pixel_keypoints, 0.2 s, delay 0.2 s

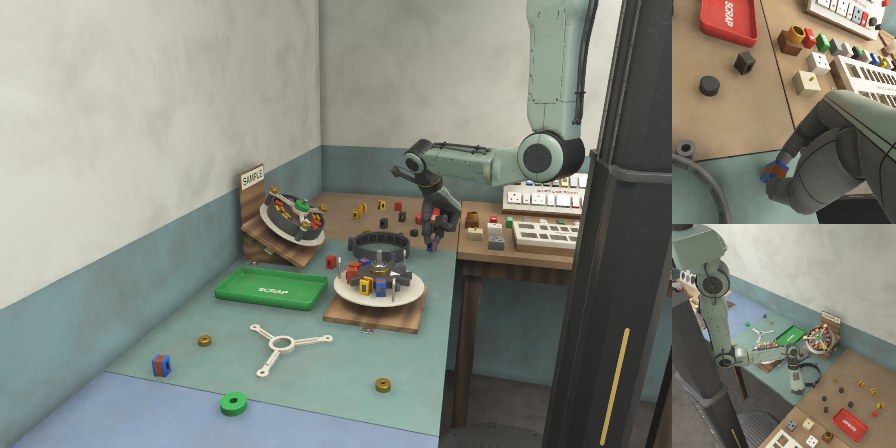R 278 40 1334, -13 96 23, 82 -3 57, 7, tips 20 37 148, 21 73 150, 8 52 81, -14 49 72. Base. Camera 512, 0 -95 -32

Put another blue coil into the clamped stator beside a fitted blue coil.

R591438468582503468586501466t501508498i501492498m500501496r500501496
